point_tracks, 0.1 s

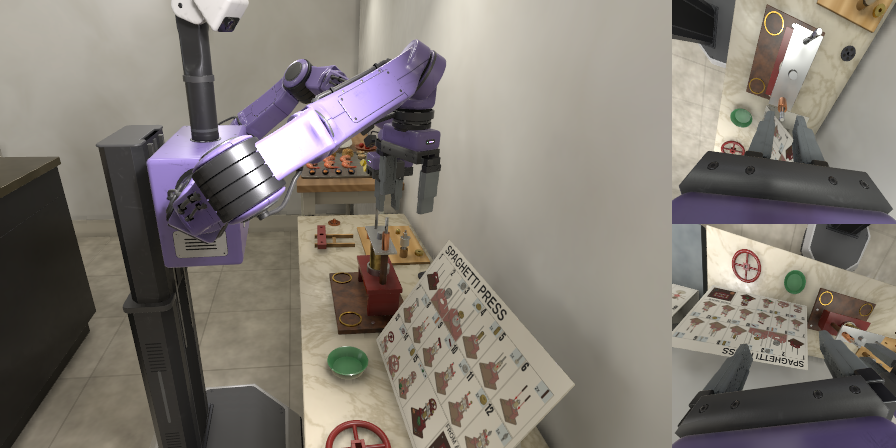R 123 -49 745, -1 91 41, -51 -36 78, 94. L 121 -47 986, 0 91 41, 96 -11 25, 28. Base. Camera 673, 1 -91 -41
0: (410.1, 127.4, 0.696)
1: (426.1, 205.9, 0.701)
2: (384.7, 186.0, 0.789)
10: (389.4, 153.1, 0.937)
11: (395.9, 202.2, 0.992)
12: (377.0, 204.1, 0.980)
base: (0.000, 0.000, 0.000)

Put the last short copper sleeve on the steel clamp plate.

0: (410.2, 127.3, 0.696)
1: (426.1, 205.7, 0.701)
2: (384.8, 185.9, 0.790)
10: (387.5, 135.4, 0.973)
11: (394.0, 183.2, 1.032)
12: (375.6, 185.8, 1.014)
